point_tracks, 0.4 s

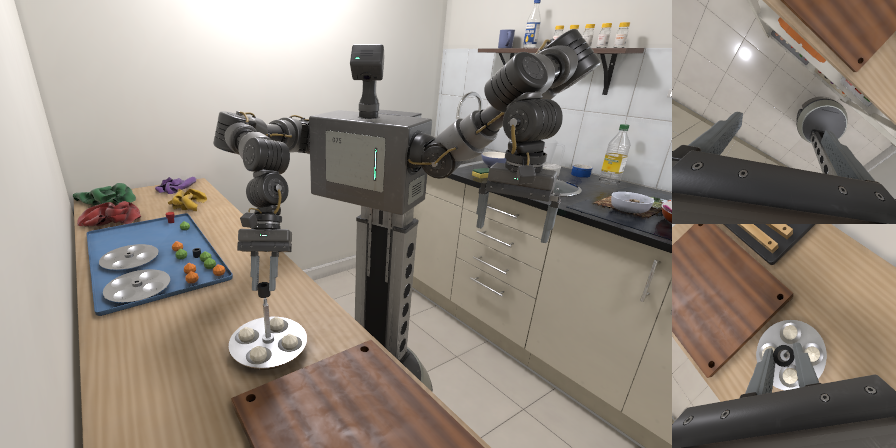R -156 133 879, -2 99 -11, -100 -1 3, 26. L 347 8 799, 0 92 40, -82 -22 52, 110. Base. Camera 643, 0 -92 -39
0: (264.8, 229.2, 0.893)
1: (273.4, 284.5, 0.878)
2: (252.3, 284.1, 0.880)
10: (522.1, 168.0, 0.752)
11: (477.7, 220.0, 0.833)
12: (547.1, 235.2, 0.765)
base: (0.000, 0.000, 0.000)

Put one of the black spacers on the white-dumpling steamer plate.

0: (265.9, 240.4, 0.903)
1: (273.1, 295.1, 0.889)
2: (254.8, 294.8, 0.890)
10: (522.0, 168.0, 0.752)
11: (477.7, 220.0, 0.833)
12: (547.1, 235.1, 0.765)
